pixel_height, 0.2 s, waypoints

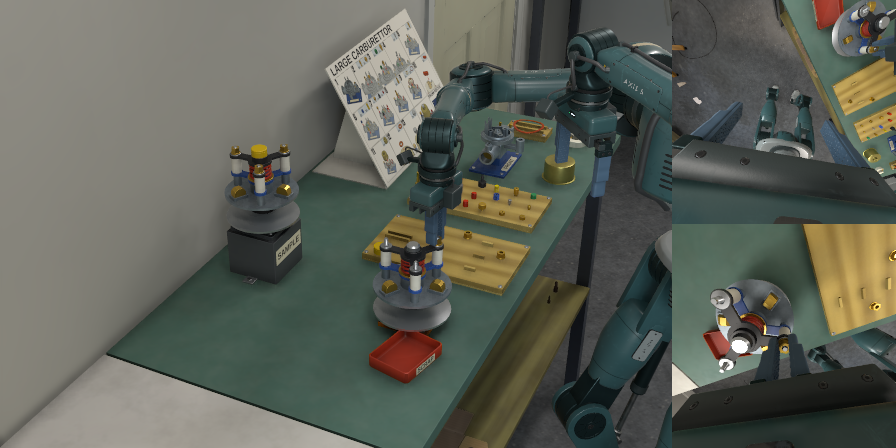R 165 1030 1650, 1 100 0, 60 0 80, 14. L 377 806 1477, 0 100 0, -29 0 96, 110. Base. Camera 1198, -1 52 85, 100 2 0

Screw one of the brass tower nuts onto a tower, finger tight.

R436235167500603500494 L578171393 B499500500
